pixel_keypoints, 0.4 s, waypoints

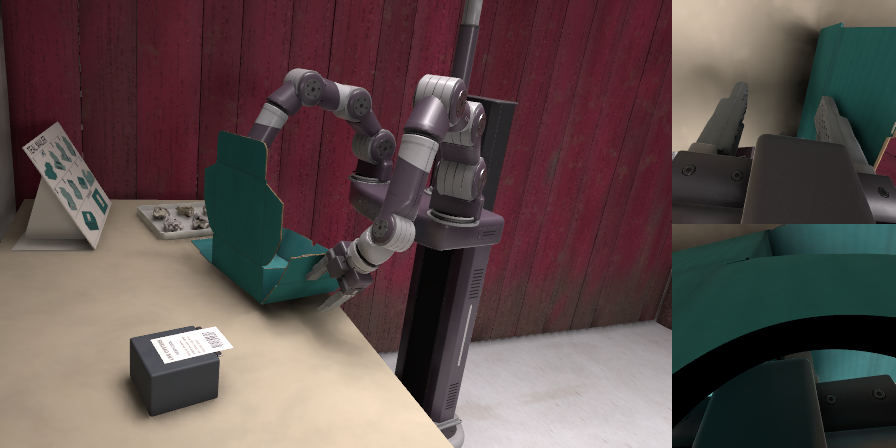R -260 76 1398, -8 96 26, -56 -25 79, 7. L -34 141 1088, -63 56 54, -36 -82 44, 65. Base. Camera 551, 11 -95 -30

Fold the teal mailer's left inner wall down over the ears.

R406482496405548503402544498 L504535543462545542474602546 B500500500
